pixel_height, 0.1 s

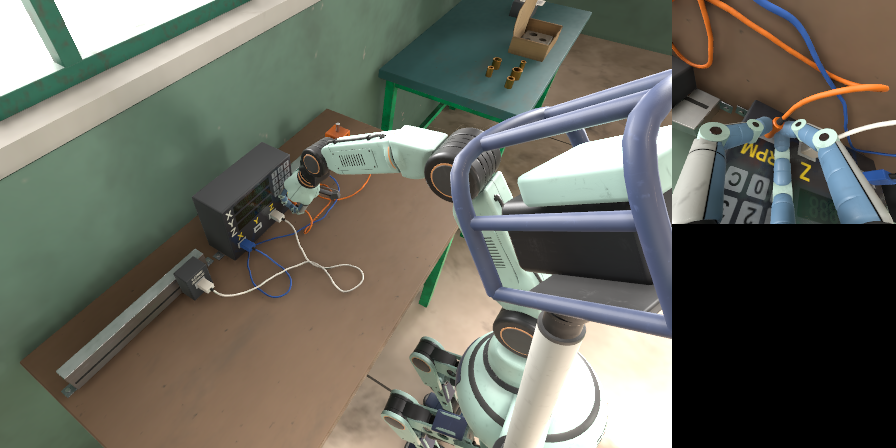R -121 833 792, -38 89 24, -55 0 -83, 5, tips 0 -22 143, 5 0 145, -4 0 145. Base. Camera 885, 1 76 65, 100 -1 0

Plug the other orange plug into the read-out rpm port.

R290204052500500500523t500520490i468485472m531485471
